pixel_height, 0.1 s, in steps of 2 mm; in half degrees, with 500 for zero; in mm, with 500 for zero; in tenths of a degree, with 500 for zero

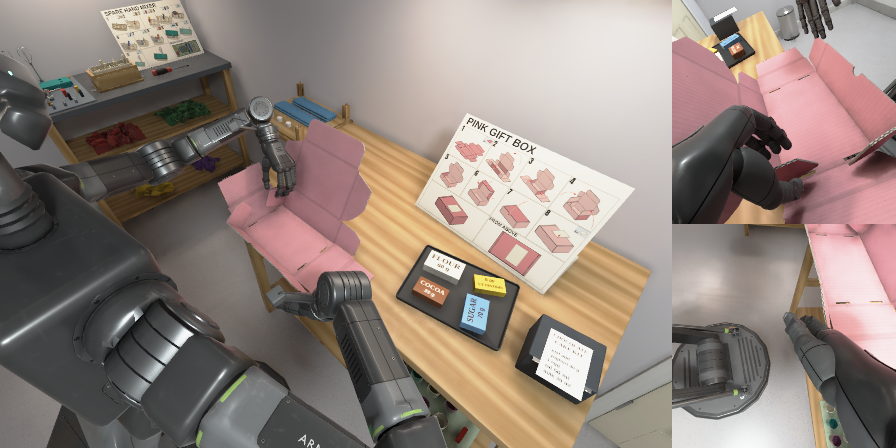R -90 648 304, -28 88 -38, -30 29 91, 29, tips 55 104 74, 27 143 96, 4 153 102, -17 142 101, -40 122 85. L -188 628 751, -21 96 -21, -73 -1 68, 38, tips 15 -19 124, 21 -71 125, 4 -74 125, -12 -71 121, -27 -82 111. Base. Camera 1530, 0 72 70, 100 0 0

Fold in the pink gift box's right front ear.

R293336441500500500499t500500500i500500500m501500500r499503496l500500500 L272191447500500500492t500496500i500505500m500505500r500504500l499492498
